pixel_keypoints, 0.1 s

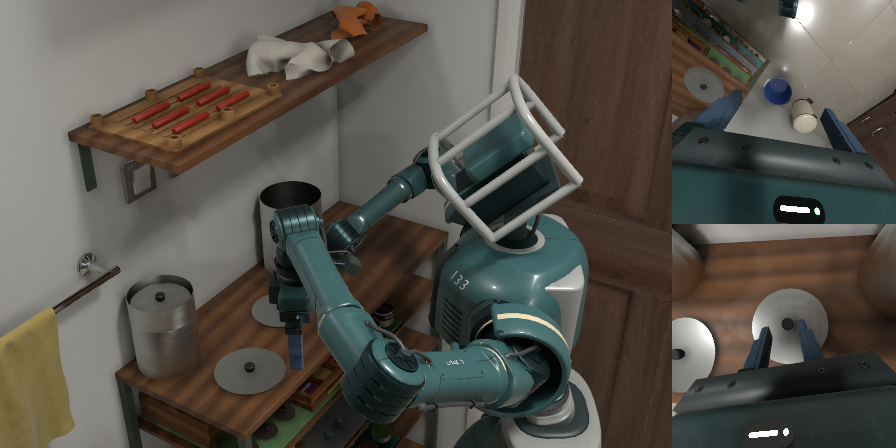R -110 153 1950, -58 60 56, 30 -48 82, 36. L -57 185 1369, 2 86 50, -7 50 -86, 110. Base. Camera 1176, -2 -86 -50

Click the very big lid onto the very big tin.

R483555502450608502458589502 L461577500 B500500500
